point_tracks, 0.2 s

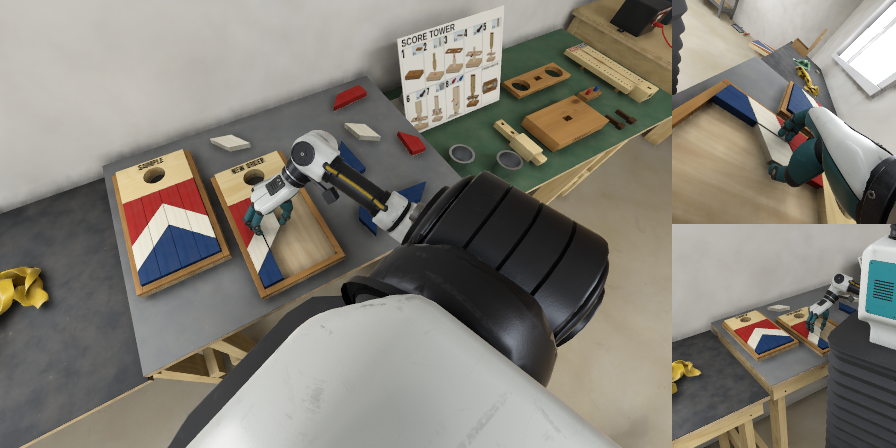R -157 1 721, -20 57 79, -86 29 -43, 46, tips 15 16 124, 24 76 126, 7 76 125, -10 43 56, -22 42 51. Base. Head -48 60. Camera 667, 0 -49 -87
0: (270.8, 190.5, 0.626)
1: (282.1, 219.6, 0.735)
2: (256.1, 227.7, 0.707)
3: (0.015, 0.016, 0.124)
4: (0.024, 0.076, 0.126)
5: (0.007, 0.076, 0.125)
6: (-0.010, 0.043, 0.056)
7: (-0.022, 0.042, 0.051)
base: (0.000, 0.000, 0.000)
head: (-0.838, 1.048)

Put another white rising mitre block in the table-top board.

0: (270.8, 190.8, 0.626)
1: (283.1, 219.6, 0.736)
2: (255.4, 228.2, 0.707)
3: (0.015, 0.014, 0.124)
4: (0.024, 0.078, 0.126)
5: (0.007, 0.079, 0.126)
7: (-0.021, 0.042, 0.051)
